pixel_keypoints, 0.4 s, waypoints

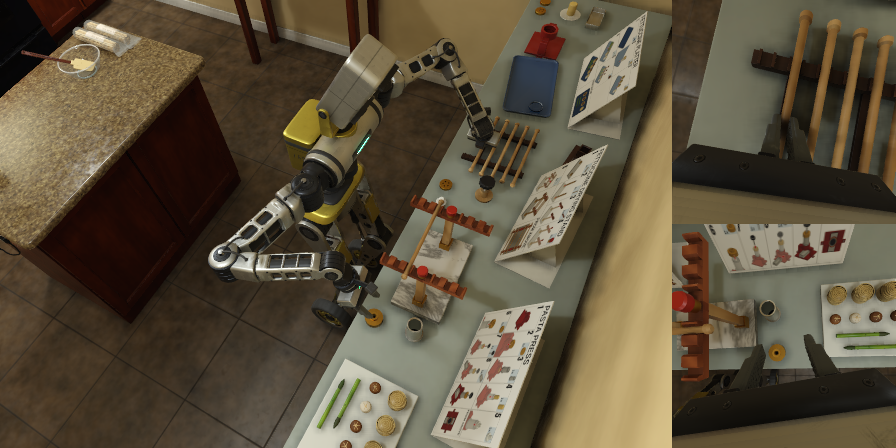R 99 224 1400, 52 57 64, -33 82 -47, 55. L 579 -313 1964, 30 14 94, 87 37 -33, 10. Base. Camera 1572, -10 -53 -84

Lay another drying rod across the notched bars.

R513586500538601500530636500 L647354473649370476645368474 B500500500
